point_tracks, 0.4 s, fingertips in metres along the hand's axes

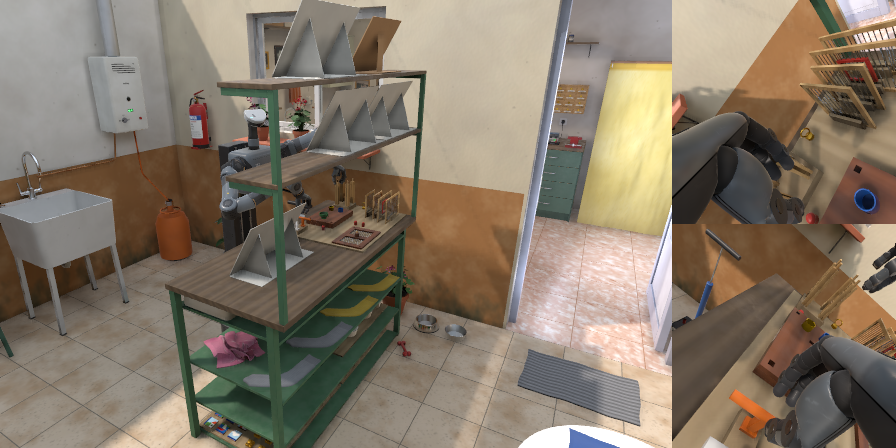R -190 -68 2490, 0 93 36, 48 -32 82, 23, tips 17 27 123, 25 66 124, 6 66 124, -13 40 67. L 14 -256 2677, -7 90 44, -80 21 -56, 29, tips 17 -24 123, 26 -70 124, 6 -70 124, -13 -40 66. Base. Camera 1857, 0 -93 -36
0: (301.0, 190.7, 2.446)
1: (299.4, 212.1, 2.472)
2: (303.6, 209.9, 2.507)
3 thumb: (0.017, 0.027, 0.123)
4 index: (0.025, 0.066, 0.124)
5 middle: (0.006, 0.066, 0.124)
6 ring: (-0.013, 0.040, 0.067)
10: (338.7, 162.1, 2.625)
11: (334.1, 181.6, 2.664)
12: (340.5, 180.3, 2.691)
13 thumb: (0.017, -0.024, 0.123)
14 index: (0.026, -0.070, 0.124)
15 middle: (0.006, -0.070, 0.124)
16 ring: (-0.013, -0.040, 0.066)
base: (0.000, 0.000, 0.000)

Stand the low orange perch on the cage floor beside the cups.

0: (301.1, 190.7, 2.446)
1: (299.5, 212.1, 2.472)
2: (303.6, 209.9, 2.507)
10: (343.6, 158.0, 2.682)
11: (340.3, 177.9, 2.709)
12: (345.2, 176.1, 2.748)
13 thumb: (0.017, -0.022, 0.123)
14 index: (0.026, -0.071, 0.124)
15 middle: (0.006, -0.072, 0.124)
16 ring: (-0.013, -0.040, 0.067)
